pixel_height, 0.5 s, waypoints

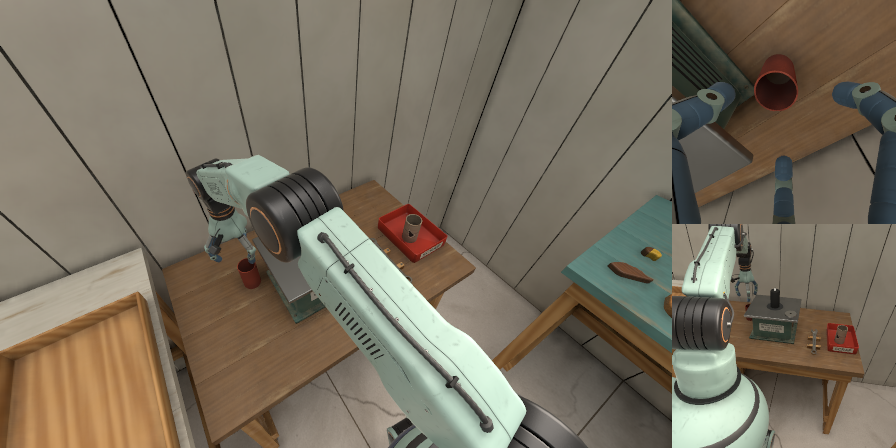R -276 662 523, 0 100 0, -83 1 55, 90, tips 0 -53 147, 46 26 147, -46 26 147. Base. Camera 820, 0 73 69, 100 0 0

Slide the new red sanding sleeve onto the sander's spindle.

R239257127500500500501t500500500i501500500m499501500
